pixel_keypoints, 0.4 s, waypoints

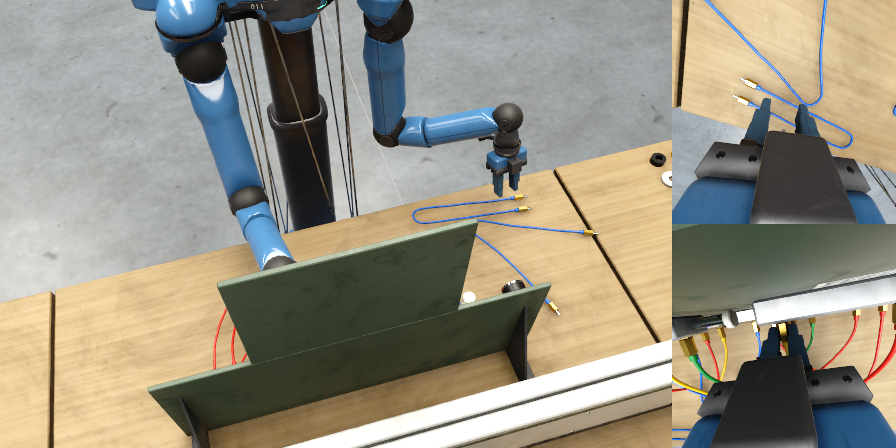R -82 283 1382, 14 81 57, -97 24 -10, 15. L 464 -98 1672, 16 74 65, -91 37 -20, 37. Base. Camera 1473, -6 -57 -82

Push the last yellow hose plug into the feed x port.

R453629498473683499453691499 L668391500 B499500500
